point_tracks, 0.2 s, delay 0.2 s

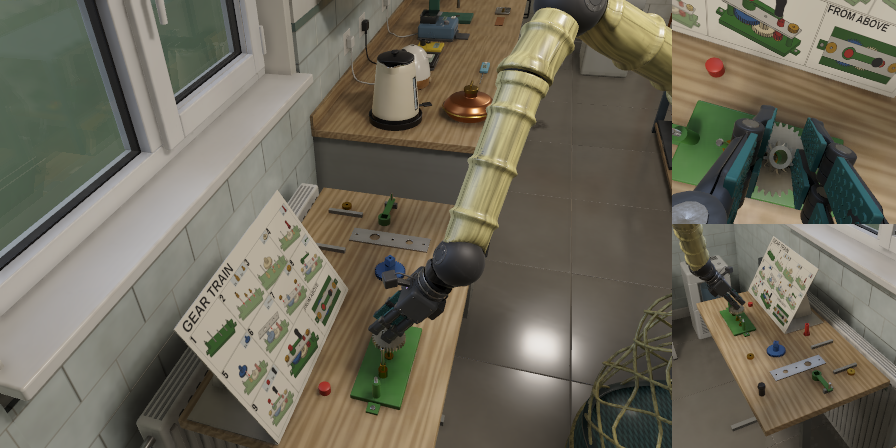R 98 197 1097, -47 58 66, 32 -58 75, 26. Camera 924, -6 -80 -60
0: (420.1, 292.8, 1.018)
1: (382.1, 331.7, 1.080)
2: (388.0, 315.1, 1.114)

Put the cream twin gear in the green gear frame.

0: (419.9, 301.2, 1.030)
1: (382.9, 337.2, 1.096)
2: (387.4, 324.4, 1.122)
